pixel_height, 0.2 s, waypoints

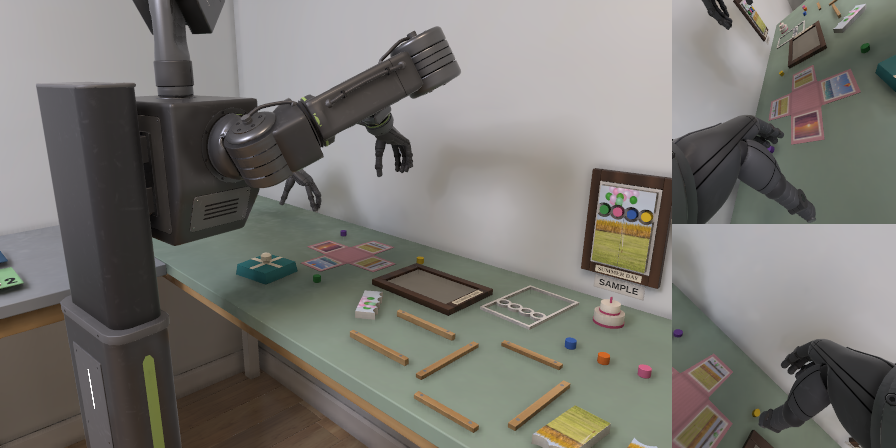R 125 246 1284, 0 100 0, 70 0 71, 61, tips 13 3 105, 18 76 105, 3 76 105, -10 75 102, -23 76 91. L -111 375 1461, -10 99 2, -95 -11 30, 81, tips 13 10 103, 18 -89 104, 3 -90 105, -11 -90 102, -24 -88 86. Base. Camera 480, -1 28 96, 100 2 0

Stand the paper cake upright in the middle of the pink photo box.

R413180216500502500493t500508500i500496500m500498500r500499500l500500500 L298206100 B500500500
